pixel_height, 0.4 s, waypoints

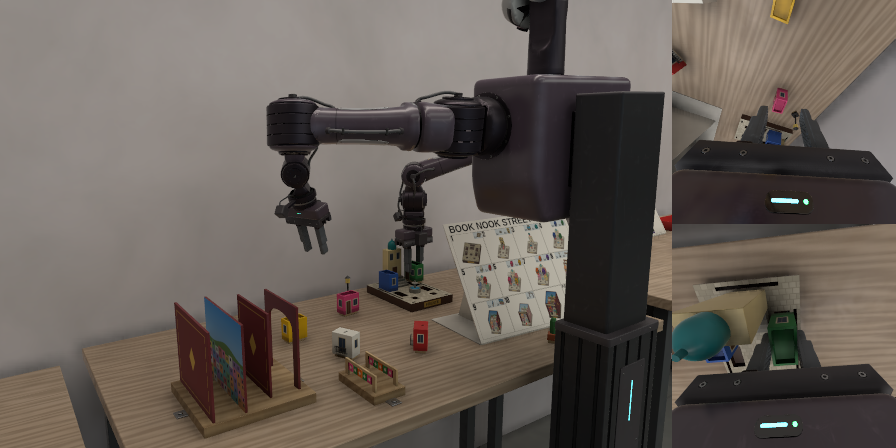R 229 453 1631, 1 100 0, 85 -1 52, 31. L -58 320 1355, 19 95 24, -79 0 62, 42. Base. Camera 532, 0 19 98, 100 2 0

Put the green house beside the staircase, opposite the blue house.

R412269069500500500469 L315246212 B500500500
